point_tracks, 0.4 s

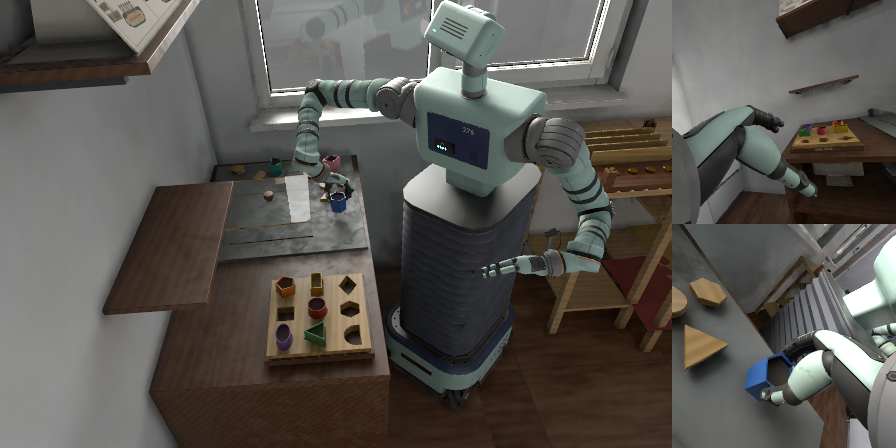R 8 -87 1573, 6 77 63, 96 -21 17, 42, tips 13 11 105, 20 65 105, 6 65 105. L 390 116 1158, -69 32 65, 70 5 72, 81, tips 13 10 103, 18 -89 104, 3 -90 105. Base. Camera 1005, -6 -77 -63
0: (335.3, 166.1, 1.497)
1: (328.4, 198.6, 1.568)
2: (346.2, 194.8, 1.578)
3: (0.013, 0.011, 0.105)
4: (0.020, 0.065, 0.105)
5: (0.006, 0.065, 0.105)
10: (541.7, 256.9, 1.081)
11: (503.0, 269.8, 1.194)
12: (484.3, 270.7, 1.122)
13: (0.013, 0.010, 0.103)
14: (0.018, -0.089, 0.104)
15: (0.003, -0.090, 0.105)
base: (0.000, 0.000, 0.000)

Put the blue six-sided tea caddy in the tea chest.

0: (336.4, 177.2, 1.403)
1: (331.1, 209.5, 1.479)
2: (346.0, 209.0, 1.477)
3: (0.014, 0.037, 0.099)
4: (0.019, 0.052, 0.103)
5: (0.005, 0.052, 0.102)
10: (541.7, 257.1, 1.080)
11: (503.0, 269.9, 1.194)
12: (484.3, 270.8, 1.122)
